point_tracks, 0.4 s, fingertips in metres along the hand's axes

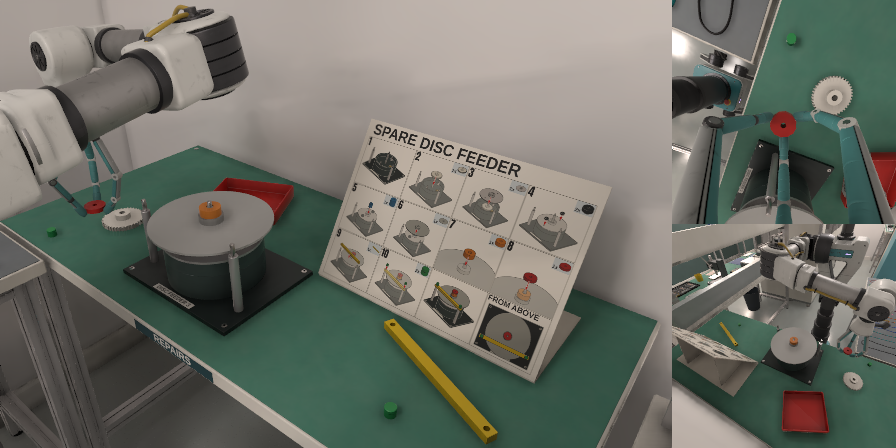R -458 -33 1093, 0 86 50, 71 -35 60, 34, tips 0 -25 199, 20 10 199, -19 11 199. Base. Camera 627, 0 -86 -51
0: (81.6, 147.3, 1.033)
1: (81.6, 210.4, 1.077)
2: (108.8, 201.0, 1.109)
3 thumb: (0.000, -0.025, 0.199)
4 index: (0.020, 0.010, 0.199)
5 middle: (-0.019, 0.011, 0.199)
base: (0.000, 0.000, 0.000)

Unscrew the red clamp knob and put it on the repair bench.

0: (59.8, 174.9, 1.085)
1: (64.0, 230.9, 1.139)
2: (84.5, 227.0, 1.153)
3 thumb: (0.000, -0.017, 0.197)
4 index: (0.010, 0.004, 0.196)
5 middle: (-0.011, 0.005, 0.197)
